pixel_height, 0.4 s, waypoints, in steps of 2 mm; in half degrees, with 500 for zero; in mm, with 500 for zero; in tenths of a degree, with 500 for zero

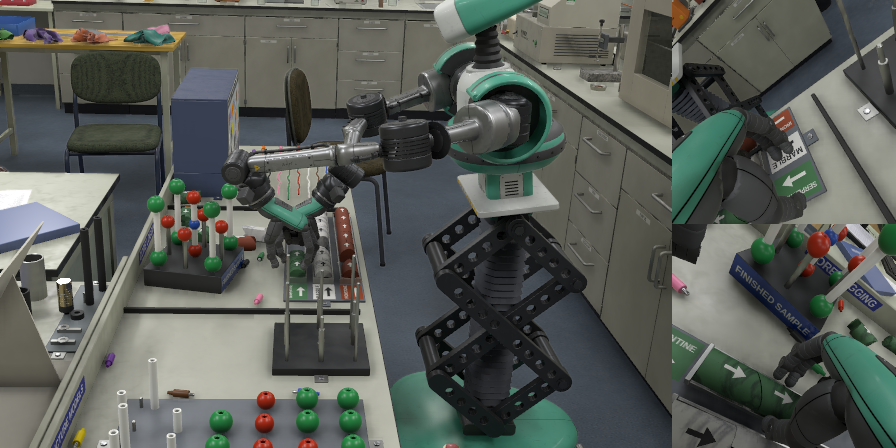R -66 731 1715, -1 100 -6, -100 -1 0, 39, tips 15 19 125, 24 73 126, 7 73 125, -10 42 59, -22 40 54. L -72 674 1550, 0 100 0, -100 0 -7, 42, tips 15 -18 124, 24 -75 125, 7 -76 125, -10 -40 66, -21 -39 60. Base. Camera 1562, 1 36 93, 100 -3 0

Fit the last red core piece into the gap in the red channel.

R295253418500500500504t500499500i500503500m500503501r500500504l501498503 L288261444500493500505t500503500i500497500m500497500r500500500l500500500 B500500500
